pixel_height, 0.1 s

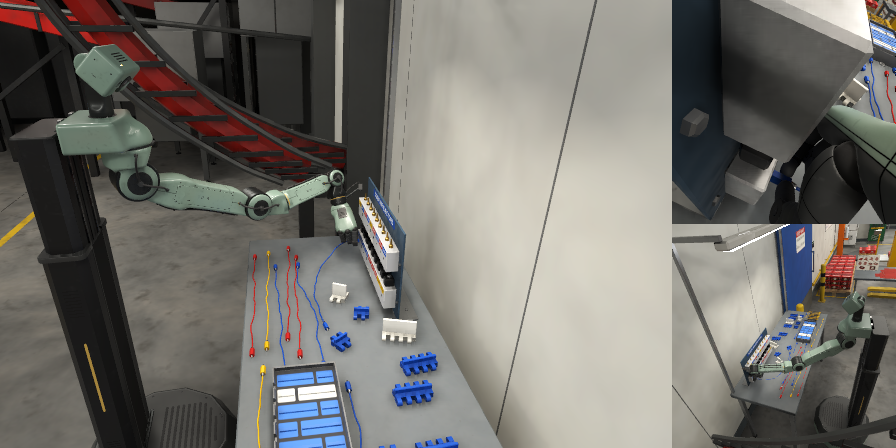R 80 826 1584, 22 95 20, 11 18 -98, 0, tips 21 43 128, 24 68 132, 8 54 76, -14 52 67. Base. Camera 885, 0 43 90, 100 -1 0

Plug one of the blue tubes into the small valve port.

R353241059500499500500t500503498i500496498m500500500r500500500 B500500500
